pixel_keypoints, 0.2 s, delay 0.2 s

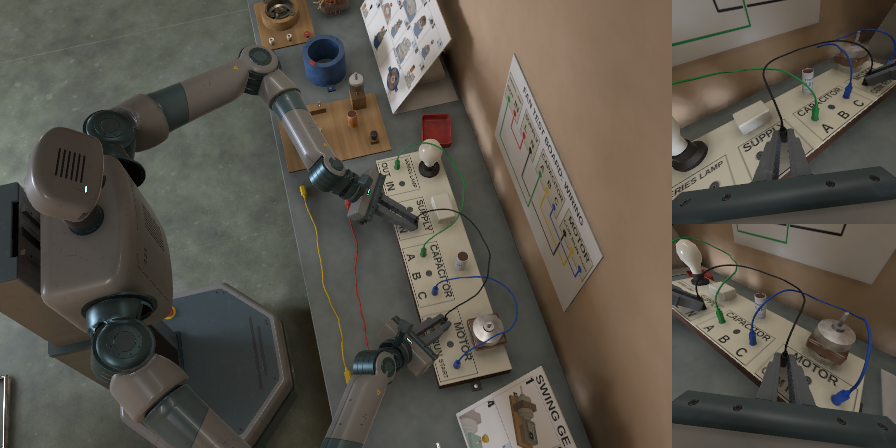R 246 231 1539, 65 -24 72, 67 64 -38, 14. L 190 -3 1664, 82 46 35, -31 86 -40, 14. Base. Camera 1555, -8 -45 -89

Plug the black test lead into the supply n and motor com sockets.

R575675499601642497607651501 L536464499573501501575491497 B500500500
